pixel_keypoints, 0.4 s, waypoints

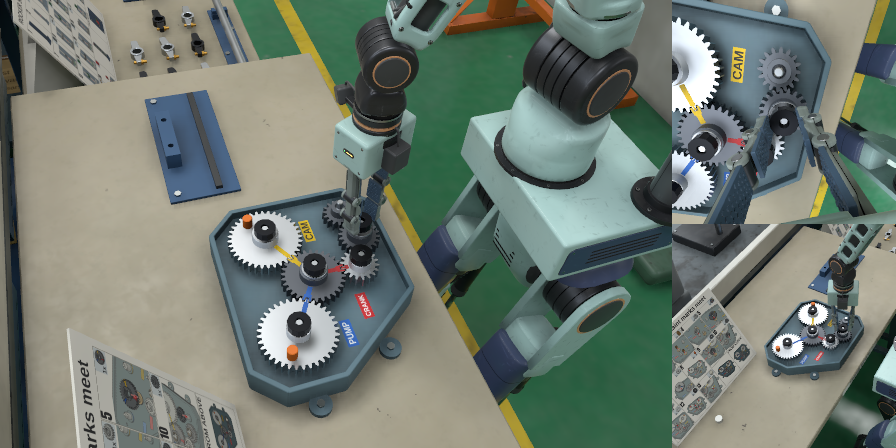R 39 -16 980, -7 65 76, 71 -50 49, 31. Base. Camera 828, 7 -65 -75

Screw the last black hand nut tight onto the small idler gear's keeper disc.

R534396500509500496540467504 B500500500
